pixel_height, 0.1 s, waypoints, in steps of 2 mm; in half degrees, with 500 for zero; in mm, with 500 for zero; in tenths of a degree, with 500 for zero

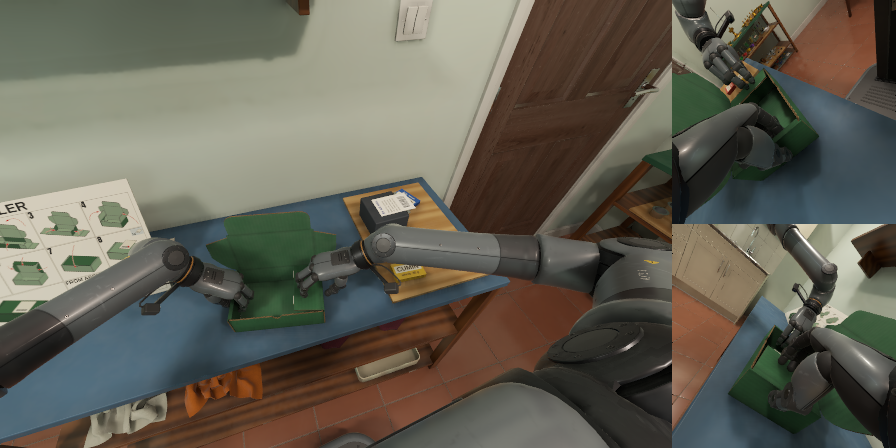R -45 591 337, -35 93 -3, -93 -35 -10, 41, tips 17 18 123, 26 76 124, 6 75 124, -13 40 66. L -253 630 319, -5 100 5, -100 -5 -7, 3, tips 16 -46 123, 25 -66 124, 6 -65 123, -14 -43 56. Base. Camera 1447, 0 73 68, 100 0 0

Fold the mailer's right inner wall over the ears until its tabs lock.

R315292420503501474501t500500500i500500500m500501501r500500500 L232306405497499500497t506466481i499514495m500513494r500500501 B500500500
